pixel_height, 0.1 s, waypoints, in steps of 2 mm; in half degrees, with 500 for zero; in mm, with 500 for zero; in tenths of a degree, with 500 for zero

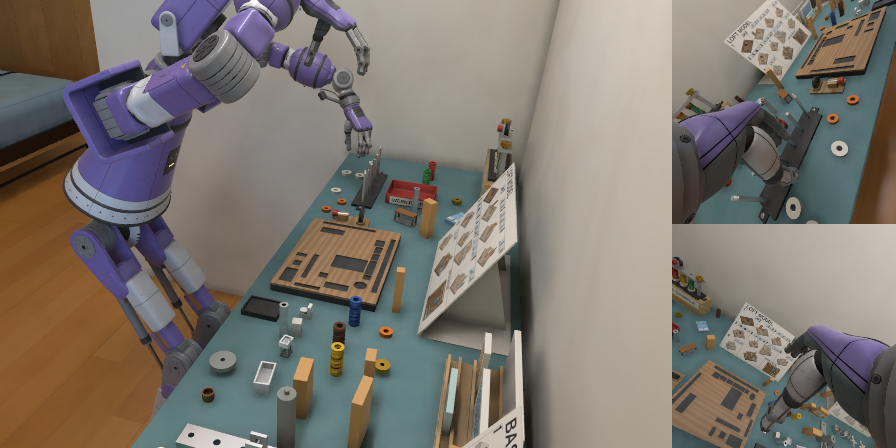R 13 248 1163, 0 100 0, 96 0 -27, 96, tips 15 -12 123, 21 106 124, 4 106 125, -13 107 122. L 96 623 1675, -1 100 1, -61 -1 79, 45, tips 15 -17 124, 24 -77 125, 6 -77 125, -10 -40 66. Base. Camera 1552, 3 47 88, 100 -6 0

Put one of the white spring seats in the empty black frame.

R335063652500500500500 L339169437500461499499t500500500i500500500m500500500r500500499 B500500500
